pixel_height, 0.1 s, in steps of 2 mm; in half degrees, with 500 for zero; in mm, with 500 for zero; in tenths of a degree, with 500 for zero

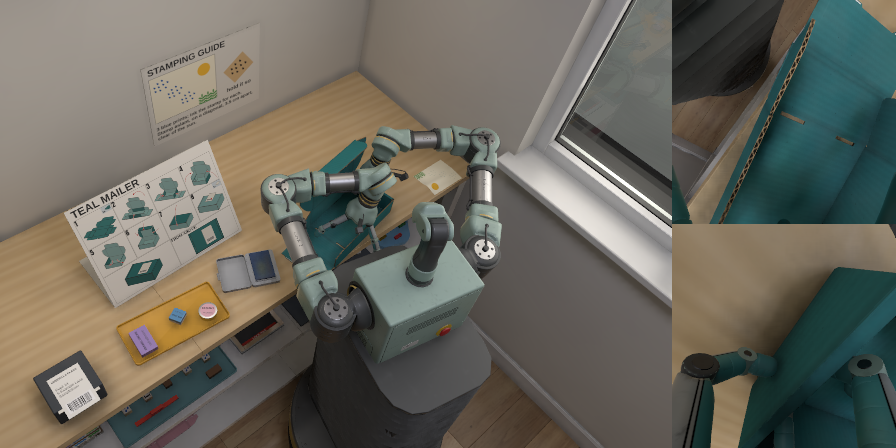R 260 1488 1256, -12 99 -2, -60 -9 -80, 16, tips 0 -16 132, 12 8 132, -15 9 132. L 200 1478 1076, -24 96 -15, -91 -28 -30, 142, tips 0 109 127, 95 -56 129, -96 -55 128. Base. Camera 2360, 9 79 60, 99 -11 0

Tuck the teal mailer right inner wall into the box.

R365193436500500500499t500501500i499499499m500500499 L347237436498500500500t500500500i501500499m500500500 B500500500
